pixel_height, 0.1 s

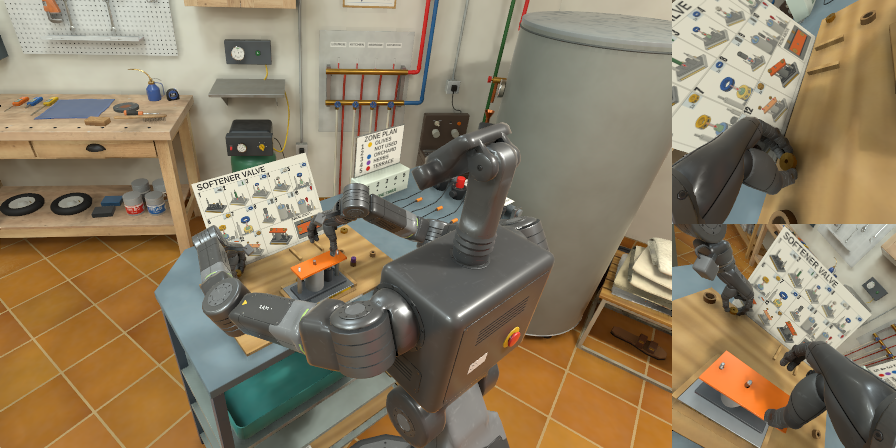R -13 742 964, -1 100 -1, -65 0 76, 68, tips 15 4 125, 24 87 125, 7 88 126, -10 41 62, -22 39 57. L -284 880 993, 0 100 0, -18 0 -98, 21, tips 15 -27 125, 24 -63 126, 6 -64 125, -10 -40 66, -21 -39 60. Base. Camera 908, 2 57 82, 100 -3 0

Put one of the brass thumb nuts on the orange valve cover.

R326237160500486500499t500500500i500500500m500500500r500500502l501500503 L236270031500500500482t501477493i498509496m500510497r500500498l500500497 B500500500
